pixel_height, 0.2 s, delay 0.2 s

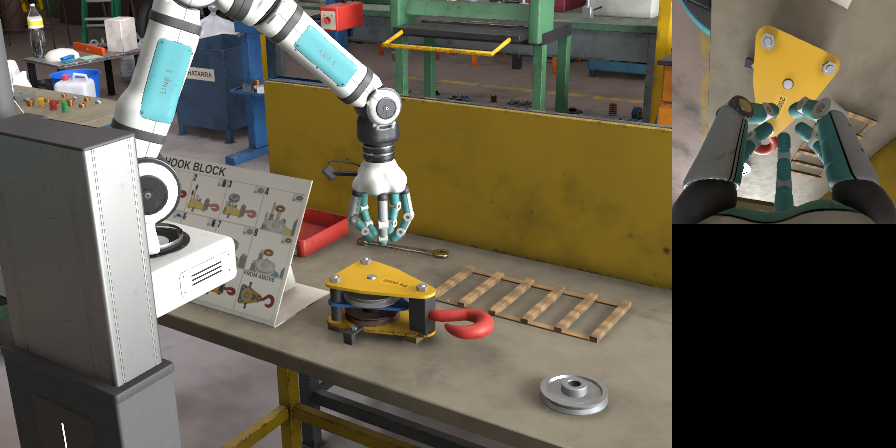R 60 638 1623, 0 100 0, 94 0 35, 30, tips 0 -24 146, 22 -7 147, 13 18 146, -14 18 146, -22 -7 147. Base. Camera 833, -1 35 94, 100 4 0

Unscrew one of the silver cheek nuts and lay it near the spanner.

R386238188501559501501t500500500i500500500m500501500r500501500l500500500 B500500500
